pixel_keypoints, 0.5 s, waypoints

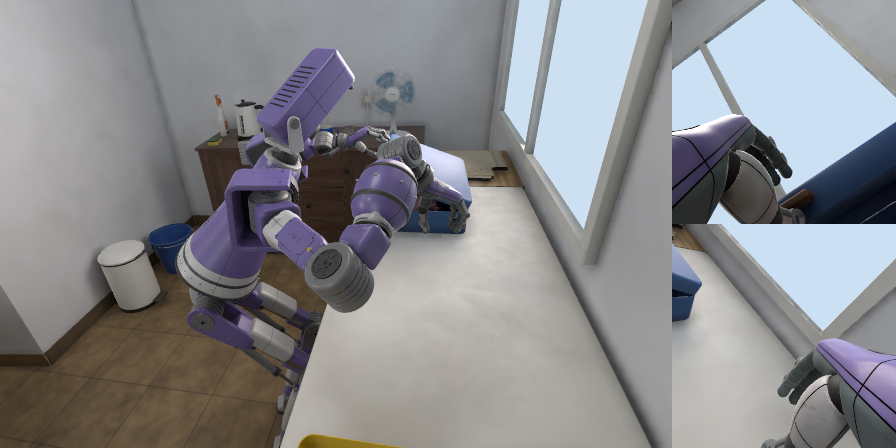R 242 4 908, 7 87 49, 97 -17 15, 47, tips 15 16 124, 21 78 125, 4 78 125, -12 77 122. L 167 -266 1377, 86 51 5, -45 70 55, 34, tips 15 -22 125, 21 -70 125, 4 -71 126, -13 -71 122. Base. Camera 690, -7 -87 -49

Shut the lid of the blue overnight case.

R604431501587505500616497501t499500500i500500499 L511389529538417522543403527t500498500i500500500m500500500r500500500 B500500500
